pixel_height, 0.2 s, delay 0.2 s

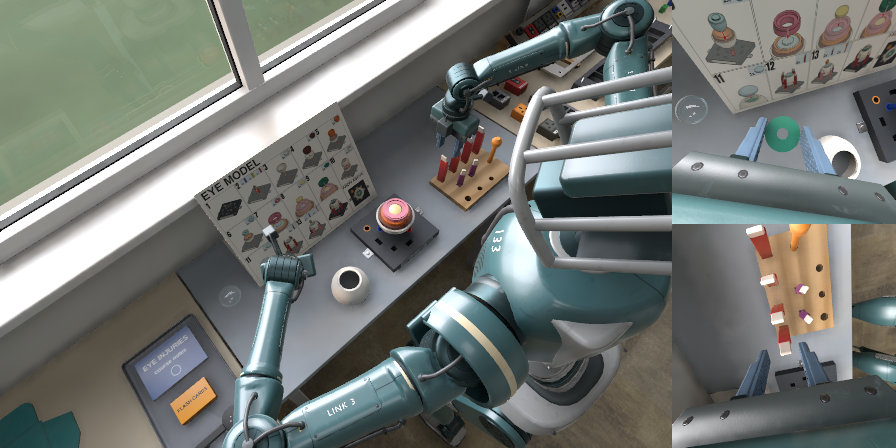R 222 819 717, 0 100 -1, 65 -1 -76, 41. L -179 859 410, -10 87 48, 98 1 19, 46. Base. Camera 970, -8 85 52, 100 9 0

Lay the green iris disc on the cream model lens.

R447146150 L334236137500500499489 B500500500
